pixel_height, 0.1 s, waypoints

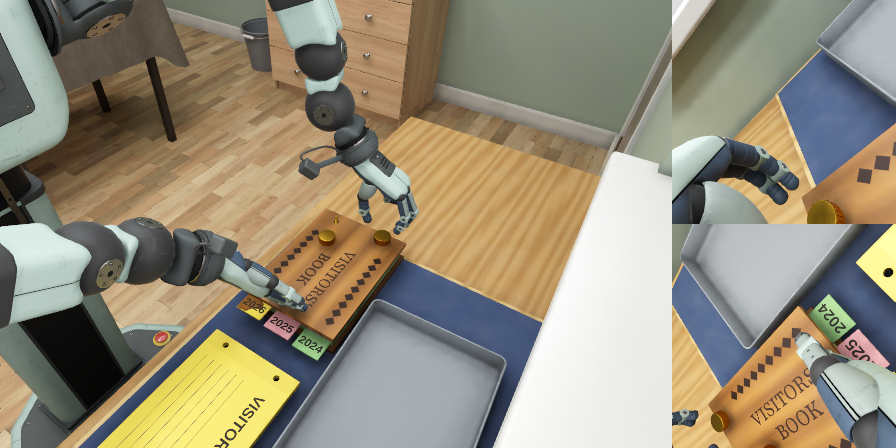R -53 449 432, 70 3 72, 22 94 -26, 26, tips 47 87 62, 22 121 81, 4 129 85, -15 121 82. L 78 498 542, -1 100 0, -93 -1 36, 38, tips 13 -14 104, 20 -65 105, 5 -65 105, -8 -34 55. Base. Camera 595, 0 68 73, 100 -1 0

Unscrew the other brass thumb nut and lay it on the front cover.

R294250142500500501502t500500500i500501499m496504494r500500500 L382225086500499500499t500500500i500500500m500501500r500500500 B500500500
